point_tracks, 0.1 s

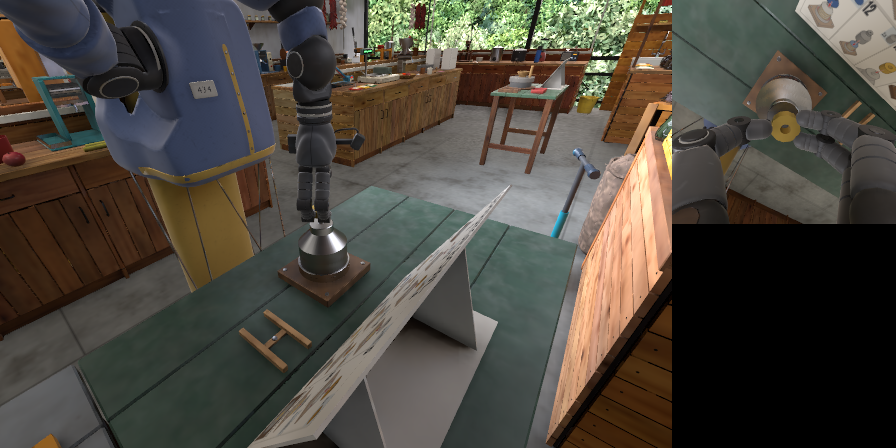R -31 -25 603, 2 85 52, -10 52 -85, 26, tips 0 -25 158, 15 23 160, -15 23 160. Base. Camera 452, -3 -85 -52
0: (315.9, 152.5, 0.541)
1: (320.9, 205.3, 0.623)
2: (317.6, 216.6, 0.584)
3: (0.000, -0.025, 0.158)
4: (0.015, 0.023, 0.160)
5: (-0.015, 0.023, 0.160)
base: (0.000, 0.000, 0.000)

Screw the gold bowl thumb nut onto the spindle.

0: (315.8, 152.7, 0.542)
1: (320.5, 207.2, 0.618)
2: (318.3, 214.8, 0.591)
3: (0.000, -0.020, 0.156)
4: (0.015, 0.017, 0.158)
5: (-0.015, 0.016, 0.157)
